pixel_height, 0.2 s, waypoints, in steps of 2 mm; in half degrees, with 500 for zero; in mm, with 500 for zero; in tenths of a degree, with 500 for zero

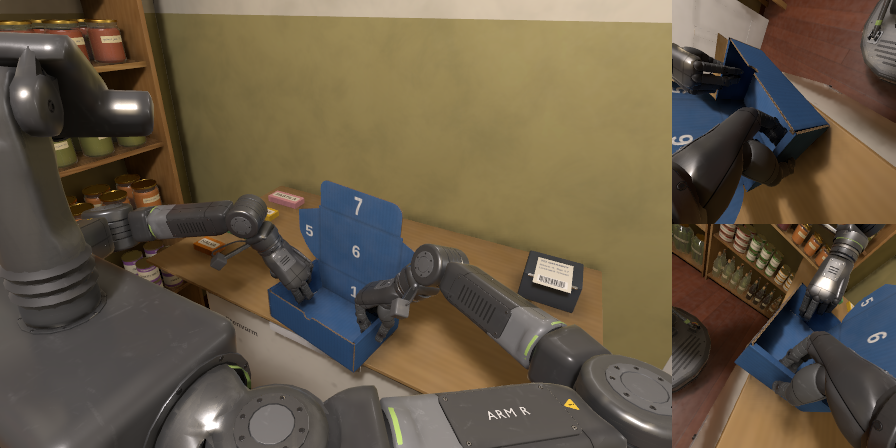R 77 557 553, 0 100 0, -82 0 57, 4, tips 15 34 125, 23 53 126, 6 52 125, -10 43 56, -22 42 51. L -92 569 697, 9 88 47, -74 -26 63, 17, tips 15 -32 123, 23 -66 125, 6 -63 124, -10 -42 58, -22 -41 53. Base. Camera 1469, 0 49 87, 100 -1 0

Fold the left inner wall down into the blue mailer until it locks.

R372332456500500500496t502523492i498487495m500490494r500500500l500500500 L294290449500500500483t503477492i498517495m499510496r500500500l500500500 B500500500
